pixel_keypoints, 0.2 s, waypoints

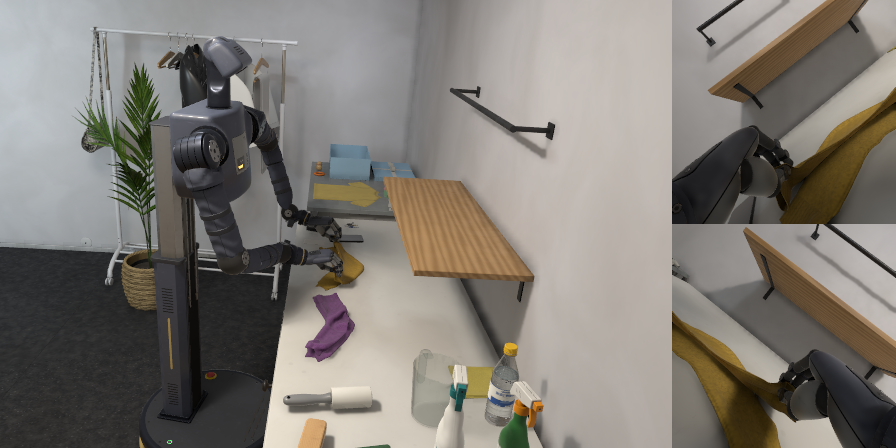R -1 175 2061, 55 73 41, 81 -58 -4, 0, tips 16 51 120, 21 60 126, 3 54 124, -13 52 122, -27 54 110. L -3 68 2339, 54 82 18, -82 47 34, 0, tips 14 -48 121, 22 -58 126, 3 -56 125, -13 -51 122, -27 -53 109. Base. Camera 1042, 6 -93 -35

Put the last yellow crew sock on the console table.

R477537501494574501498570501t506530479i499474488m501490495r500500500 L479488501494526501498522501t507467478i497525488m501511495r500500500l500499500 B500500500
